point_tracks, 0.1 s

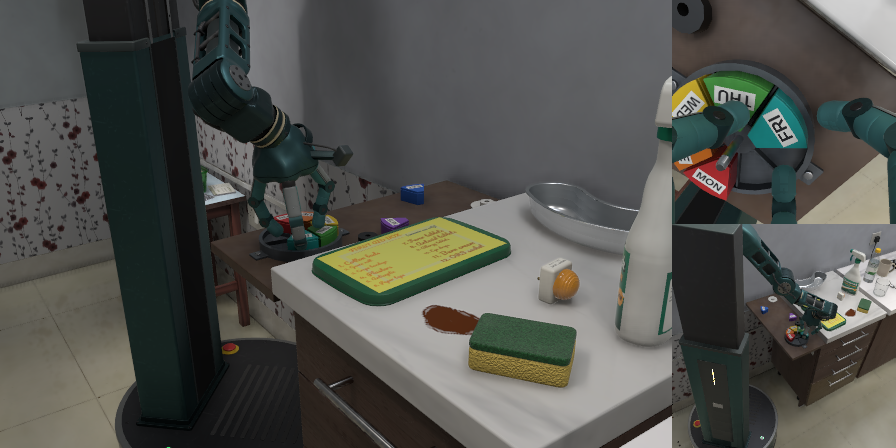R -56 7 1017, 15 87 47, -78 40 -48, 53, tips 0 -35 152, 30 17 153, -30 17 152. Base. Camera 391, -4 -93 -37
0: (281.9, 153.1, 0.961)
1: (316.6, 218.1, 1.035)
2: (276.7, 237.8, 1.000)
3: (0.000, -0.035, 0.152)
4: (0.030, 0.017, 0.153)
5: (-0.030, 0.017, 0.152)
base: (0.000, 0.000, 0.000)

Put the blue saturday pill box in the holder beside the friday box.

0: (281.6, 149.0, 0.958)
1: (316.5, 214.4, 1.033)
2: (276.2, 234.2, 0.997)
4: (0.030, 0.018, 0.152)
